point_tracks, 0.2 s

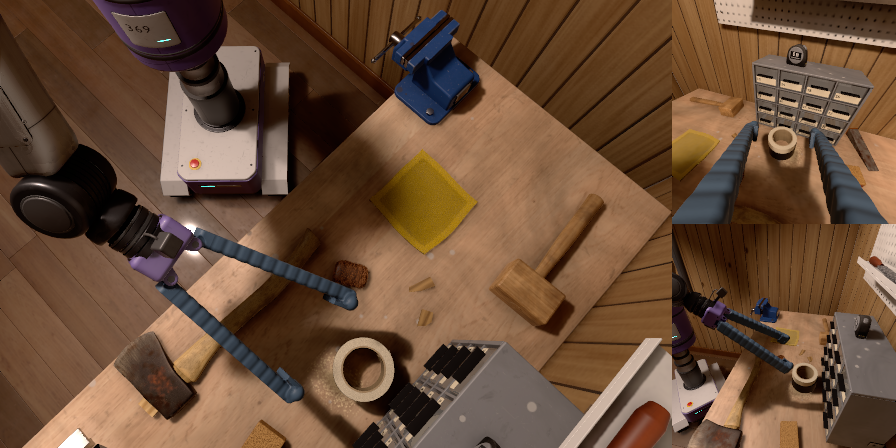R -30 187 720, 69 55 46, -53 83 -20, 134. Camera 942, -1 -24 -97
0: (257.9, 305.7, 0.664)
1: (341.7, 299.3, 0.735)
2: (289.7, 384.9, 0.704)

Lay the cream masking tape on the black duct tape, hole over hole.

done
